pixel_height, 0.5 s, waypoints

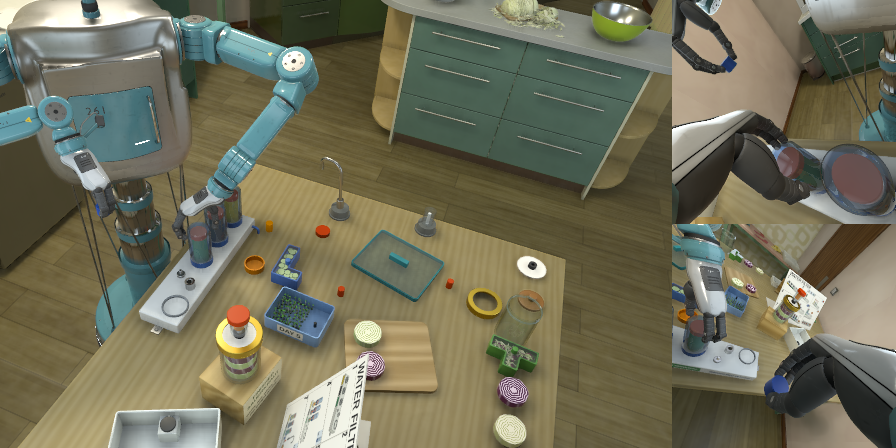R -453 865 910, 0 100 0, 65 0 -76, 22, tips 15 25 124, 21 63 125, 4 63 125. L -262 995 985, 0 100 1, 91 -1 42, 64, tips 16 -7 125, 21 -86 125, 4 -86 125. Base. Camera 1146, 6 69 72, 100 -9 0

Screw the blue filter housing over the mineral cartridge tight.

R103205280500500500485t501515496i499489497m501496499 L198229150500429500501t500500500i500500500m499500500 B500500500
